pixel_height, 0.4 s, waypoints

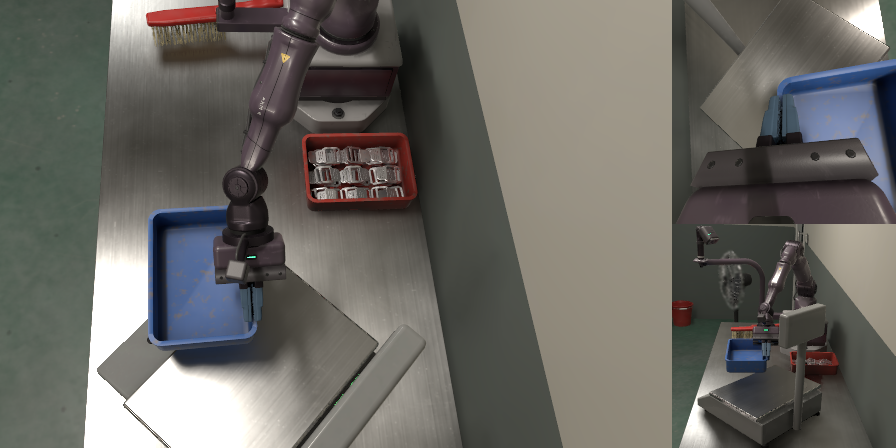R -9 864 280, 10 67 -74, -99 0 -12, 3. Camera 1060, 11 89 43, 99 -13 0

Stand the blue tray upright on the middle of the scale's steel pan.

R295350196500465500498
